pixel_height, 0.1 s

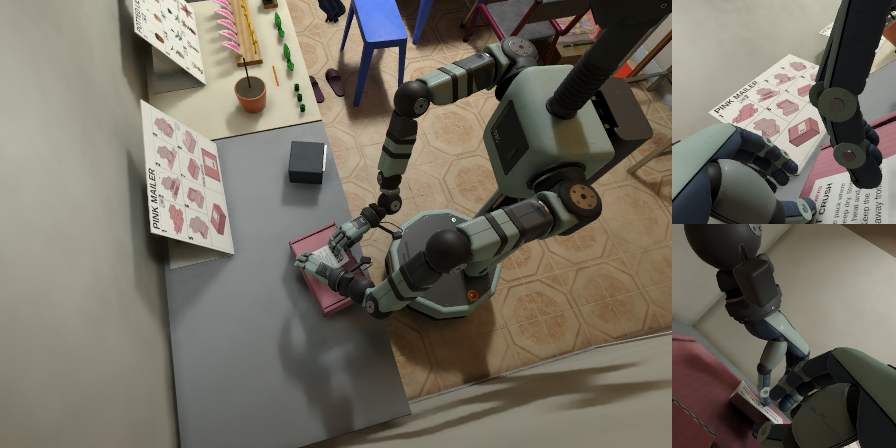R 54 1061 389, -49 72 -49, -64 -68 -35, 20, tips 13 23 104, 17 55 105, 4 55 105, -10 56 102. L -35 1065 359, -40 84 36, 78 52 -34, 23, tips 13 -22 105, 18 -58 105, 4 -57 105, -11 -58 102. Base. Camera 1161, 4 91 41, 100 -4 0

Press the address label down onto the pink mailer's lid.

R340250100500500500501t500500500i500500500m500500500r500499500 L308261090500500499512t499512501i500501500m499501501r501500500 B500500500
